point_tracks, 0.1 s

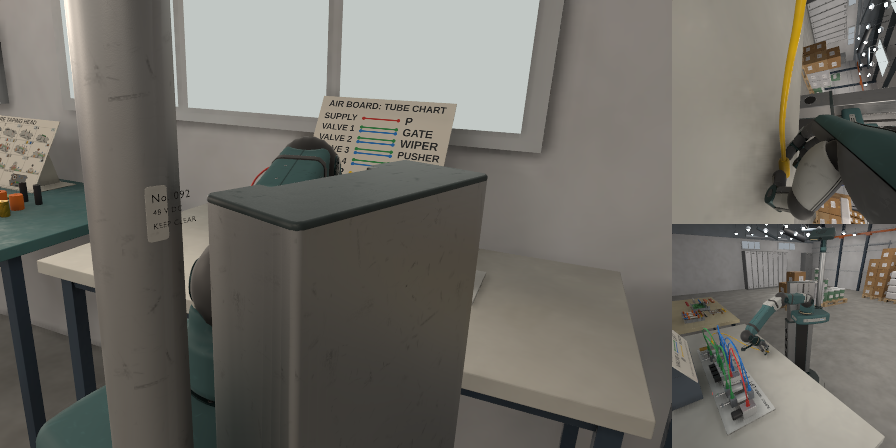R -49 189 1097, -52 85 -2, 47 27 -84, 9, tips 18 30 106, 18 64 108, 6 44 75. Base. Camera 502, 4 -96 -29
0: (341.2, 262.9, 1.099)
1: (309.4, 307.8, 1.109)
2: (315.2, 313.4, 1.084)
3: (0.018, 0.030, 0.106)
4: (0.018, 0.064, 0.108)
5: (0.006, 0.044, 0.075)
base: (0.000, 0.000, 0.000)

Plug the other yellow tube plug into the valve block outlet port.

0: (341.4, 263.1, 1.098)
1: (310.4, 308.7, 1.105)
2: (314.7, 312.9, 1.087)
3: (0.018, 0.035, 0.106)
4: (0.019, 0.059, 0.108)
